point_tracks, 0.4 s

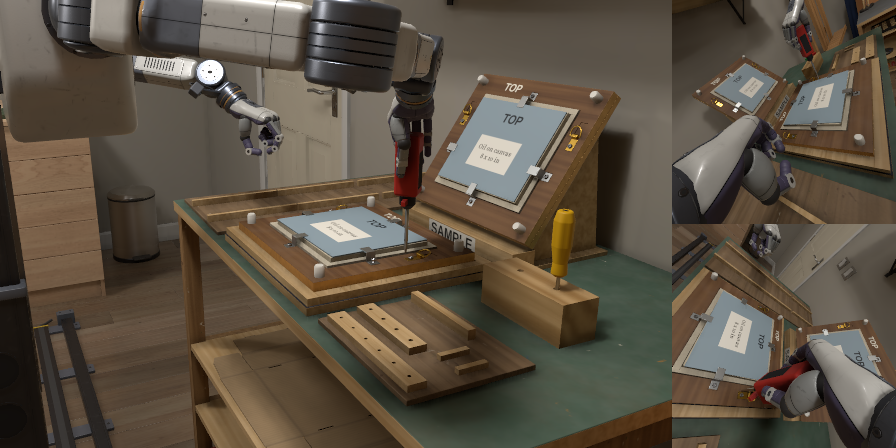R 123 -101 1218, 14 93 33, -10 -32 94, 30, tips 31 26 123, 16 74 125, 3 69 125, -12 63 120, -27 68 110. L -156 -150 1569, 19 97 13, -89 12 43, 5, tips 17 -33 106, 18 -61 108, 6 -43 74, -9 -40 65, -22 -39 59. Base. Camera 493, 0 -95 -30
0: (398.2, 95.7, 1.179)
1: (409.0, 168.0, 1.195)
2: (403.3, 161.1, 1.242)
3: (0.031, 0.026, 0.123)
4: (0.016, 0.074, 0.125)
5: (0.003, 0.069, 0.125)
6: (-0.012, 0.063, 0.120)
7: (-0.027, 0.068, 0.110)
10: (253.7, 102.1, 1.553)
11: (260.1, 156.6, 1.574)
12: (269.5, 154.8, 1.563)
13: (0.017, -0.033, 0.106)
14: (0.018, -0.061, 0.108)
15: (0.006, -0.043, 0.074)
16: (-0.009, -0.040, 0.065)
17: (-0.022, -0.039, 0.059)
base: (0.000, 0.000, 0.000)

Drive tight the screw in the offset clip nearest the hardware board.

0: (398.5, 95.3, 1.178)
1: (408.3, 166.9, 1.200)
2: (404.0, 161.8, 1.235)
3: (0.019, 0.068, 0.103)
4: (0.019, 0.044, 0.115)
5: (0.004, 0.058, 0.121)
6: (-0.012, 0.061, 0.119)
10: (253.8, 102.3, 1.553)
11: (260.2, 156.7, 1.574)
12: (269.7, 155.0, 1.563)
13: (0.017, -0.033, 0.105)
15: (0.006, -0.043, 0.073)
16: (-0.009, -0.040, 0.066)
